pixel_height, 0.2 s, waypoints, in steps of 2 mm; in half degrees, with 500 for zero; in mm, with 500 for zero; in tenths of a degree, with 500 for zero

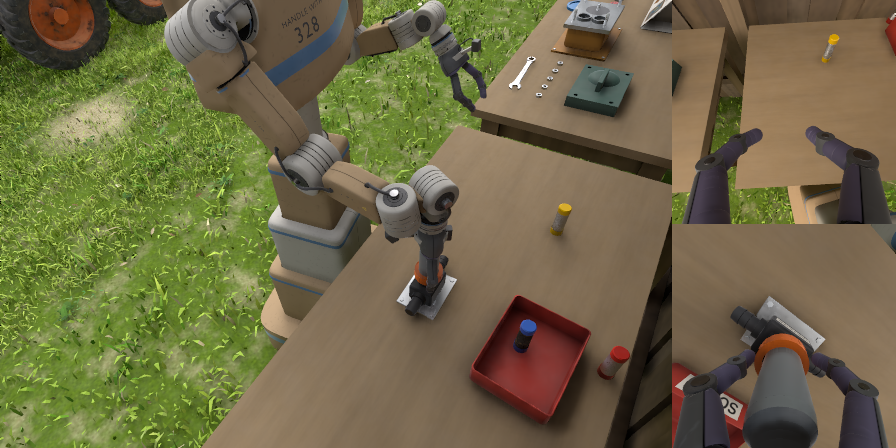R 111 782 556, 0 100 0, 1 0 100, 65, tips 0 -41 146, 0 40 146. L 292 671 1002, 50 78 -37, -59 0 -81, 50, tips 0 33 146, 0 -33 146. Base. Camera 1711, -8 74 67, 99 11 0

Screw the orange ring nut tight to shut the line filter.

R427269465500439500501t500500500i500500500 L476099520501500500501t500501500i500500500 B500501500
